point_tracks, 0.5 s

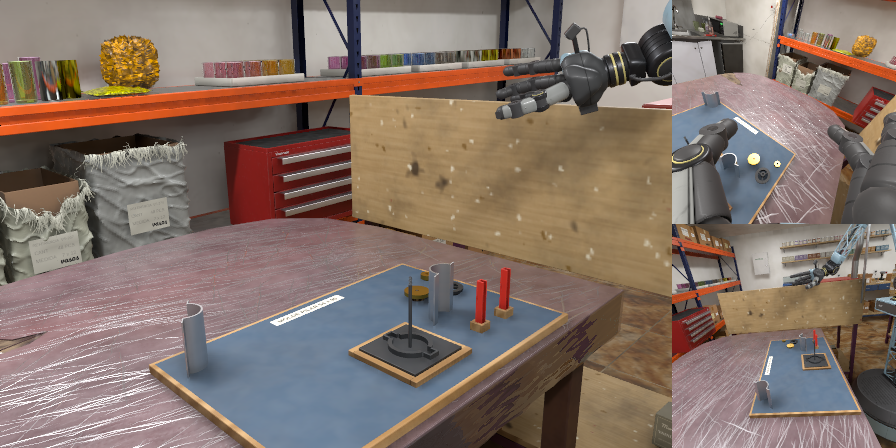R 330 -236 1134, -91 22 36, 24 -42 87, 125, tips 0 -76 176, 30 125 157, 0 72 178, -30 125 157. Base. Camera 523, -3 -96 -29
0: (572.3, 80.8, 1.091)
1: (507.1, 109.5, 1.070)
2: (506.2, 91.5, 1.197)
3: (0.000, -0.076, 0.176)
4: (0.030, 0.125, 0.157)
5: (0.000, 0.072, 0.178)
6: (-0.030, 0.125, 0.157)
base: (0.000, 0.000, 0.000)

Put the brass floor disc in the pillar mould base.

0: (510.8, 111.7, 1.145)
1: (480.1, 162.1, 1.100)
2: (452.1, 147.5, 1.201)
3: (0.000, -0.063, 0.175)
5: (0.000, 0.051, 0.178)
